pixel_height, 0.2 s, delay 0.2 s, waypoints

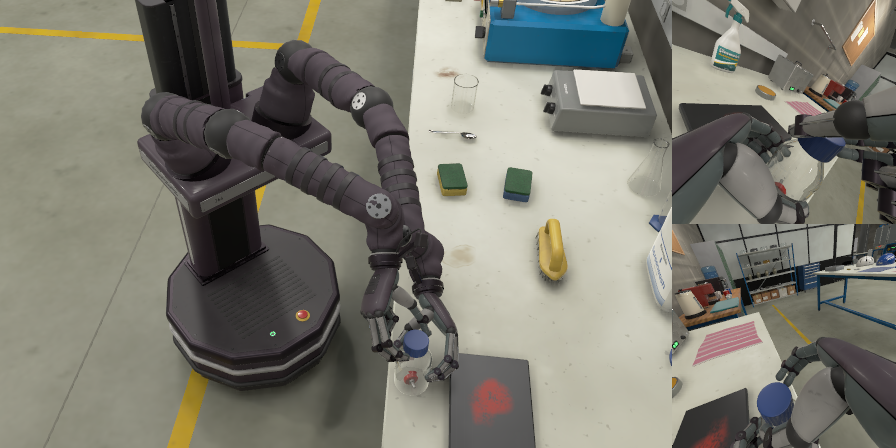R 136 1074 744, 52 70 -48, -68 0 -74, 57, tips 15 3 140, 24 76 140, 7 75 141, -9 35 60, -23 34 54. L 144 1149 746, -52 42 -74, -82 0 58, 62, tips 15 -3 140, 21 -79 141, 4 -80 141, -12 -79 136, -28 -75 121. Camera 1209, -1 71 70, 100 1 0

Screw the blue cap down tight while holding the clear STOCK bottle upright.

R412342137501429501499t500503500i500502500m500502500r500498509l501498508 L413364060500500499486t501470496i499518496m500511497r500503500l500500500
